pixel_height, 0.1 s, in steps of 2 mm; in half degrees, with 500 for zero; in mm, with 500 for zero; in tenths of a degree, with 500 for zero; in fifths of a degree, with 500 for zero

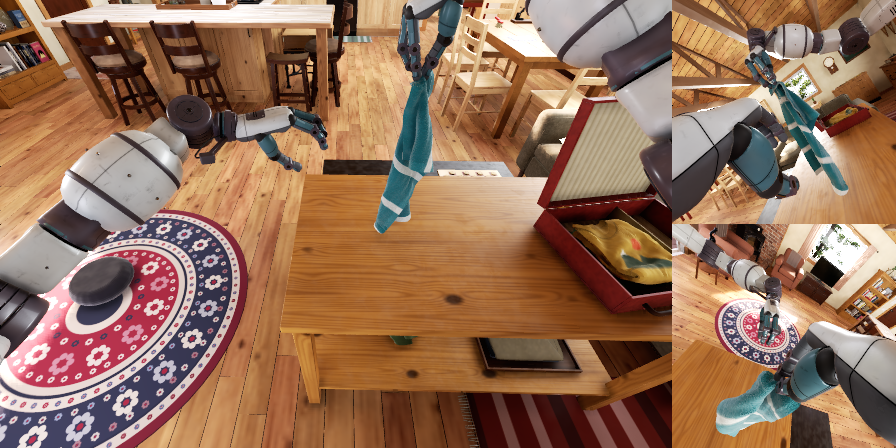R 170 188 631, -1 100 0, -98 -1 19, 0, tips 21 49 154, 31 63 155, 7 62 154. L -67 365 602, 62 77 17, -74 64 -20, 63, tips 21 -16 153, 30 -99 155, 6 -100 155. Base. Head 0 45. Camera 1450, 0 71 71, 100 0 0

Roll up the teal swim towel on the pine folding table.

R419068631500500500501t505538482i496475488m500489494 L307152543t500499501i499500500 B500500500
